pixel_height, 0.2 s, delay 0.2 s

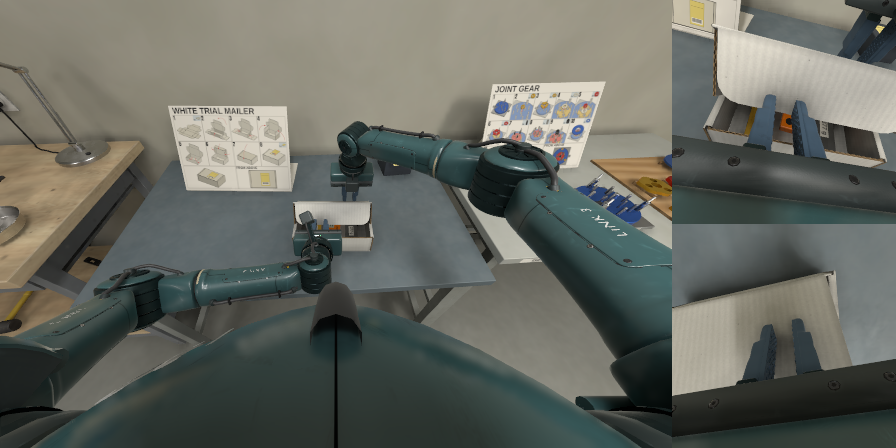R 41 466 501, 0 98 17, 100 0 1, 19. L -44 473 398, -2 39 92, 100 1 2, 19. Base. Head 0 50. Camera 601, 0 77 64, 100 0 0

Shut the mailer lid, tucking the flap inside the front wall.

R348201120500500500500 L319228102505500500499 B500500500
